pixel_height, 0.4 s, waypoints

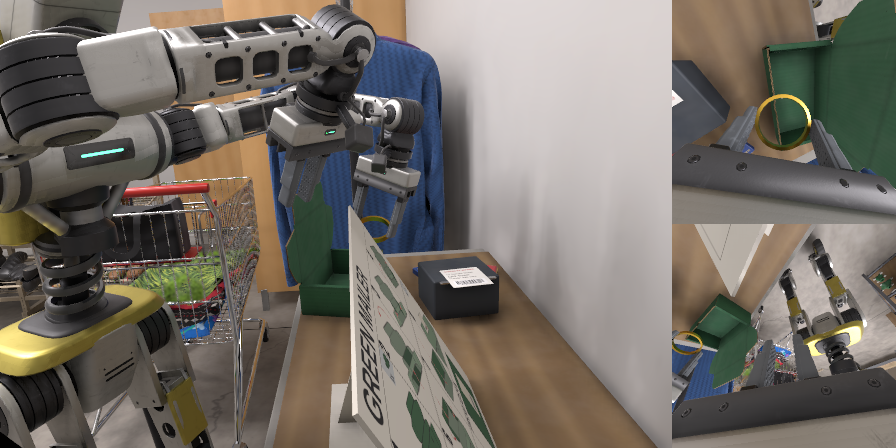R -62 131 645, -34 88 33, -69 0 -73, 24. L 56 254 906, -28 96 8, -79 -28 55, 69. Base. Camera 423, -2 27 96, 100 7 0

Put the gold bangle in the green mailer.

R295193291 L360234148483556513495
